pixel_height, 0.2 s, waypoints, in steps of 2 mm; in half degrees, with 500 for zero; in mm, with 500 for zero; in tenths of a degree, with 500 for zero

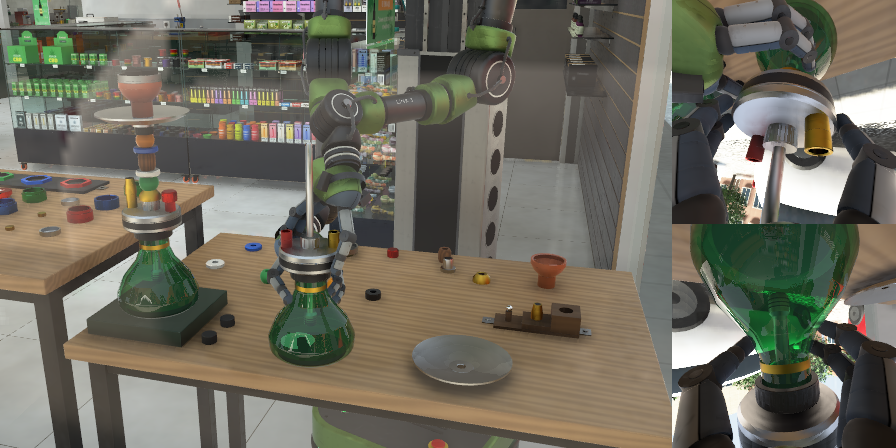R -44 475 1076, 20 47 -86, 97 0 23, 61, tips 0 -40 145, 12 44 146, -12 33 146. L -41 399 1073, -38 90 -22, 64 8 -76, 110, tips 0 65 145, 12 -63 147, -12 -63 147. Base. Camera 1277, 0 31 95, 100 0 0

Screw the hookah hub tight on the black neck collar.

R310294400501500500485t500533492i500474495m500473491 L310251440499435499501t500500500i500500500m500500500 B501500500
